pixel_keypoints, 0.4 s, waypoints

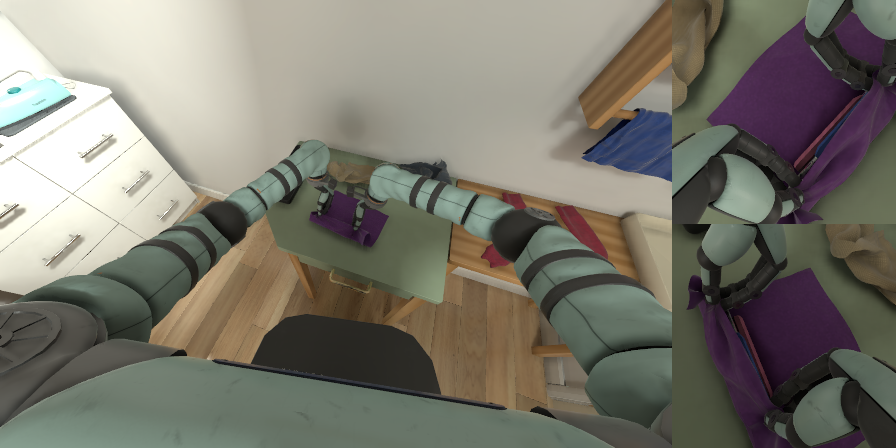R 61 11 695, -27 90 35, -1 -37 93, 0, tips 14 37 102, 18 47 105, 4 45 104. L -48 -36 726, -27 90 35, -48 19 -86, 0, tips 13 -35 103, 18 -46 104, 3 -46 103. Base. Camera 1401, -1 -52 -85

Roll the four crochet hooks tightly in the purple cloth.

R532446508520506474518498516t499480502i499514501m500516501 L494429500t501492497i499506498m500501500 B500500500
